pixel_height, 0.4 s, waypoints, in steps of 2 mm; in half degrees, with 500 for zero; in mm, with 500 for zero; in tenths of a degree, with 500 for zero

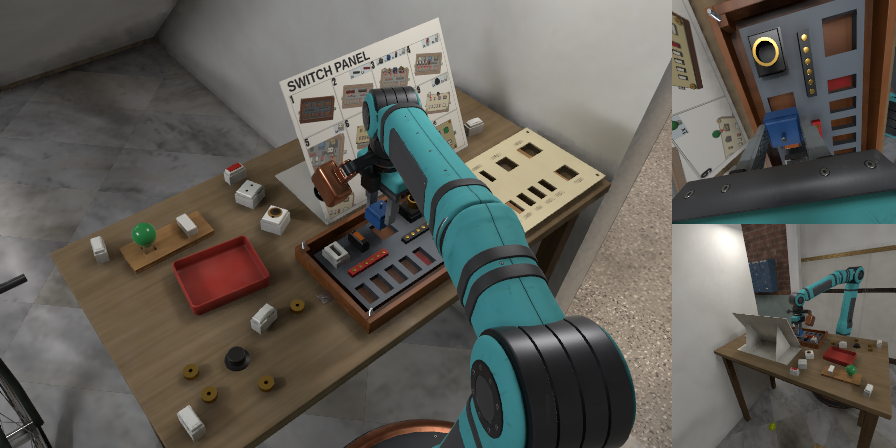R 99 789 790, -1 100 -1, 62 0 -79, 43. Base. Camera 1710, 1 72 69, 100 -2 0

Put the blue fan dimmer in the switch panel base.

R384217446501499499490 B500499500
